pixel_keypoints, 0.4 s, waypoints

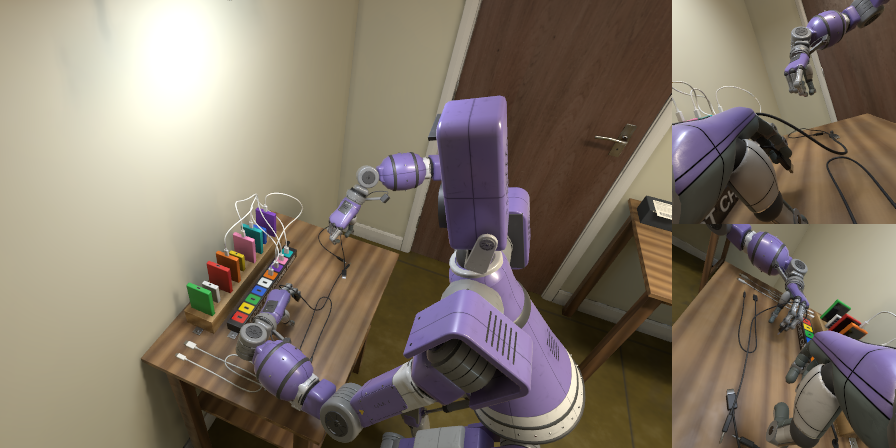R 17 53 1346, -11 76 64, -67 42 -61, 16, tips 17 25 106, 17 69 108, 7 43 74, -10 41 65. L -123 240 1229, 33 26 91, -8 97 -24, 64, tips 12 3 124, 24 -75 125, 6 -77 125, -10 -40 66. Base. Camera 1049, 8 -74 -66

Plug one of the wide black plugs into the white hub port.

R509480500509518502500528498t500500500i500500500m500500500r500500499 L436602466454625471456591468t503479501i498499500m502500500r500500500 B500500500
